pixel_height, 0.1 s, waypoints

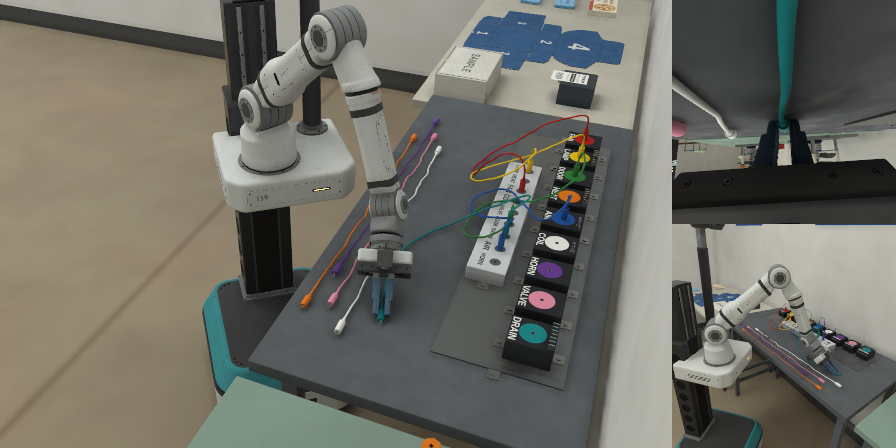R 94 977 1045, -9 58 -81, 99 0 -11, 12. Base. Camera 994, 0 59 81, 100 0 0

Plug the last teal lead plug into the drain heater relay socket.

R381305026500500500488 B500500500
